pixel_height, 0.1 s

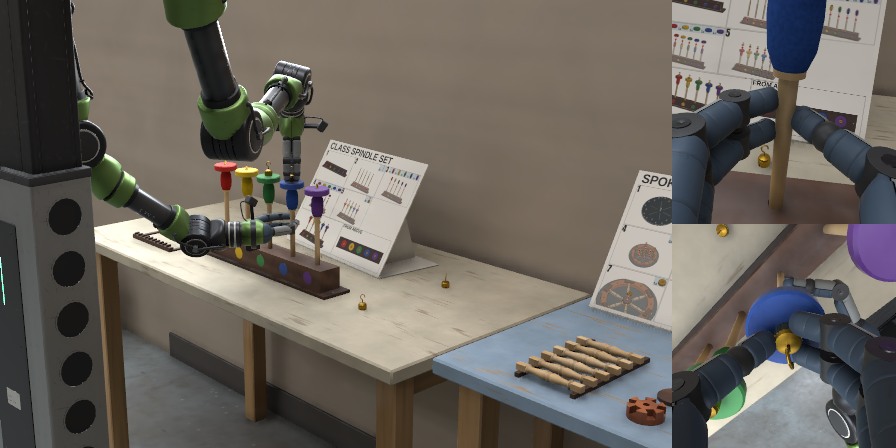R -105 478 2202, -1 100 -4, 5 -4 -100, 8, tips 0 -14 144, 12 12 146, -12 12 146. L -110 595 2194, 70 -1 71, 71 0 -70, 6, tips 0 13 145, 12 -11 146, -12 -11 147. Base. Camera 740, 0 26 96, 100 0 0

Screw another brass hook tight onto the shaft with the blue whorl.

R290172262500478499504t500497500i500502500m500503500 L289222145500506500494t500489495i500511495m500510496 B500500500
